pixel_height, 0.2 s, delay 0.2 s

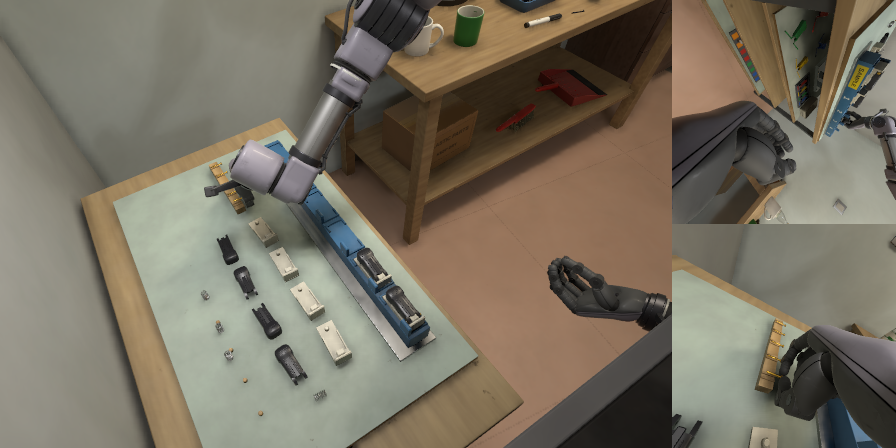R -229 674 611, -12 99 3, -33 -7 94, 0, tips 16 39 108, 21 54 109, 5 43 73, -11 40 65, -27 38 58. L 371 666 412, -60 -40 69, 51 -86 -6, 10, tips 15 -34 124, 22 -59 125, 5 -59 125, -12 -60 122, -31 -61 110. Base. Camera 707, -4 78 62, 100 5 0

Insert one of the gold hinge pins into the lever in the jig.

R261185092494500495500t501506497i500494497m500500496r500500496l500500497 L561266041500500500499t500500500i500500499m500501499r500500500l500499500 B500500500
